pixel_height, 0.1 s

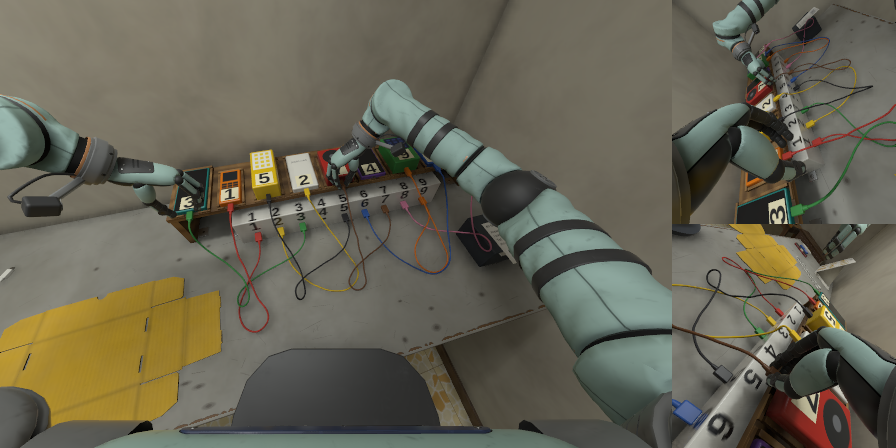R 17 402 423, 0 100 -1, -97 0 -26, 5, tips 16 31 104, 20 49 107, 6 49 105. L -281 317 266, 0 100 -1, -86 0 -52, 28, tips 13 -19 105, 20 -60 105, 6 -60 106. Base. Head 0 48. Camera 534, 0 81 59, 100 0 0

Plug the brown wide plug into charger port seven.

R341182132500500500501t500499500i500501500m500501500 L183207217t500500500i500500500m500500500 B500500500
